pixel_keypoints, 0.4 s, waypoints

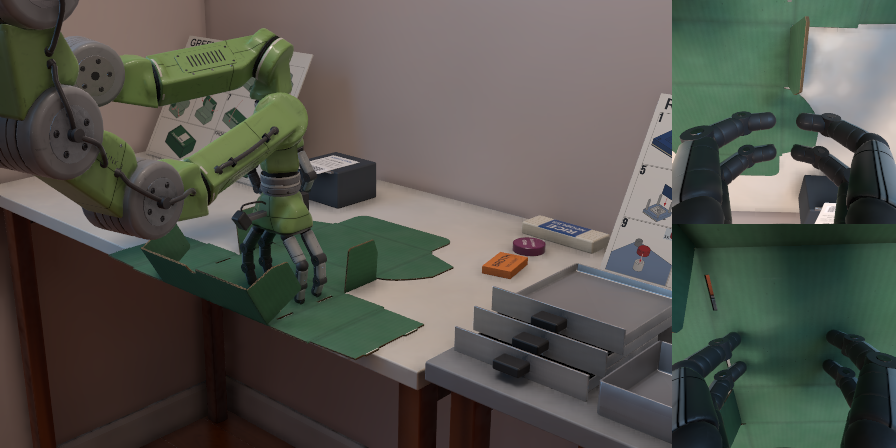R -81 91 1502, 1 94 33, -73 -22 65, 89, tips 18 -53 147, 18 52 146, -18 52 147, -18 -52 147. L -92 -46 1699, 9 91 41, -73 -22 65, 18, tips 19 18 130, 18 -16 131, -18 -15 130, -18 15 131. Base. Camera 1373, -1 -94 -33

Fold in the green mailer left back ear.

R446488502469609505427586498t500500500i500487502m500501501r500512501 L438375505442467504452472509t500494500i500508500m500508500r500492500 B500500500
